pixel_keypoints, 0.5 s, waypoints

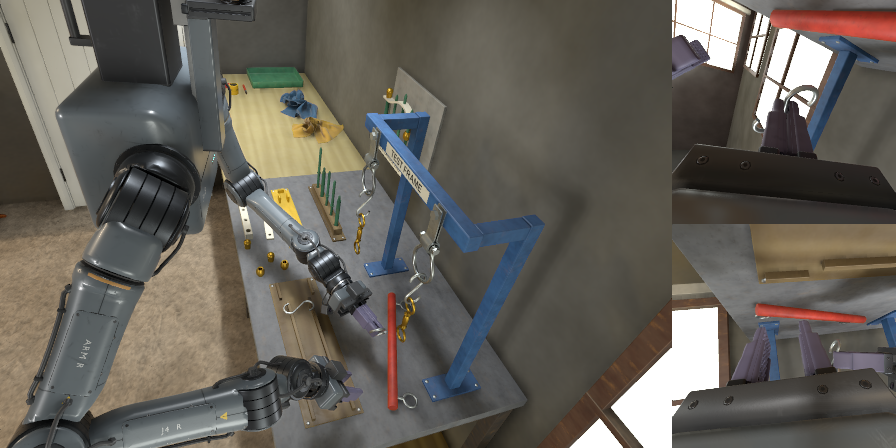R 30 352 908, 56 36 75, -49 -58 65, 36. L 94 252 999, 60 68 -42, 73 -25 63, 4. Base. Camera 941, 9 -77 -63

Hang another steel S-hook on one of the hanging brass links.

R480732500 L520605504559647500555650501 B500500500
